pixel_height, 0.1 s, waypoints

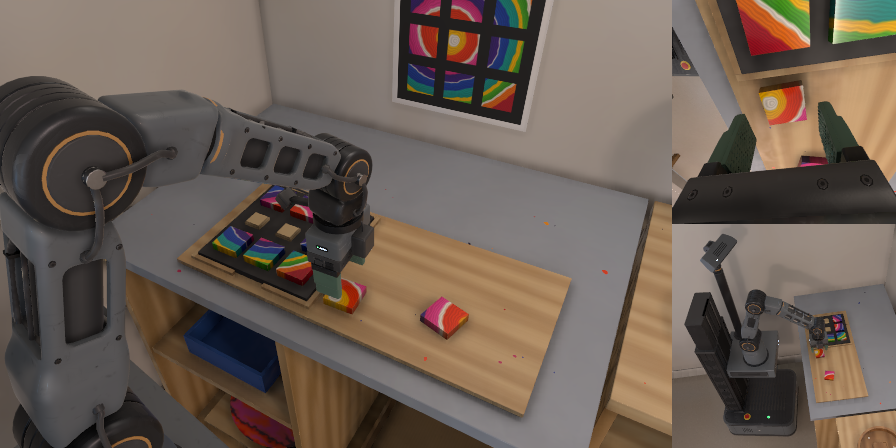R -18 565 557, 0 100 0, 47 0 88, 66. Base. Camera 636, -3 65 76, 100 5 0

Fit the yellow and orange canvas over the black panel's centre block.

R343272070500500500500 B501500500
